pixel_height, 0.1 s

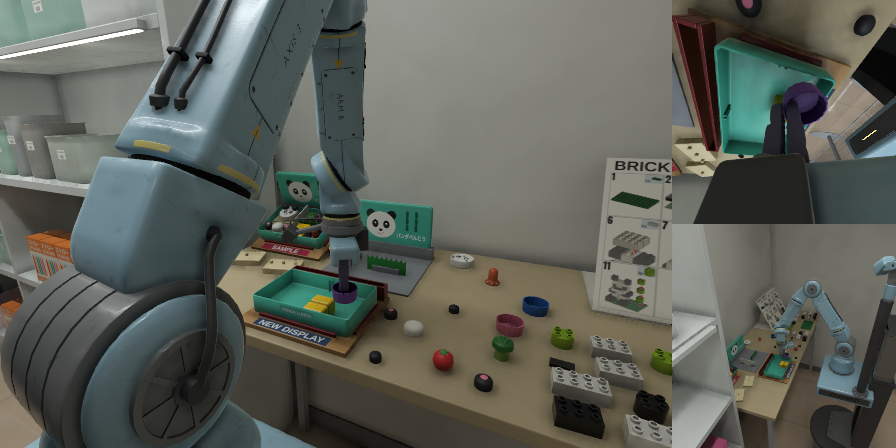R 6 285 576, 1 100 -7, 4 -7 -100, 3. Base. Camera 367, -1 30 95, 100 3 0

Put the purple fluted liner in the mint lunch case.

R340287071499501500497
